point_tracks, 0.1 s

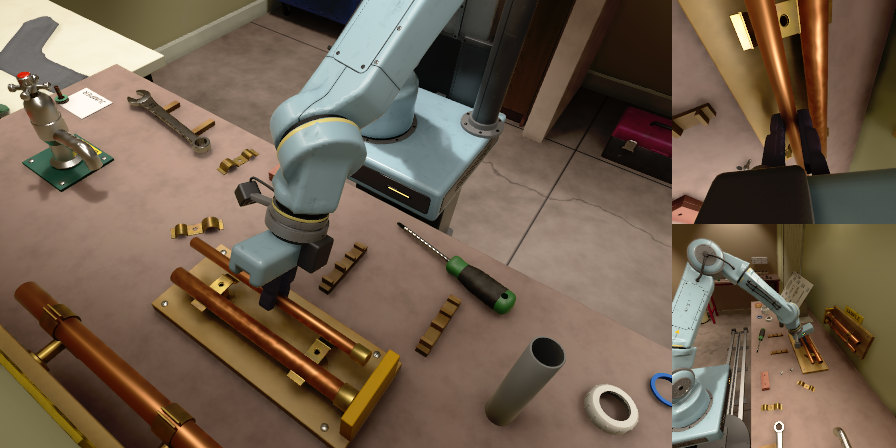R -68 80 550, -26 85 47, -53 28 -80, 14. Camera 530, 3 -66 -75
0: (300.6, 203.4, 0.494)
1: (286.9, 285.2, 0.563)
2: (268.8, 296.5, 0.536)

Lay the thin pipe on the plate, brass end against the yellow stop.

0: (303.2, 206.8, 0.496)
1: (287.6, 288.9, 0.563)
2: (273.1, 298.1, 0.541)
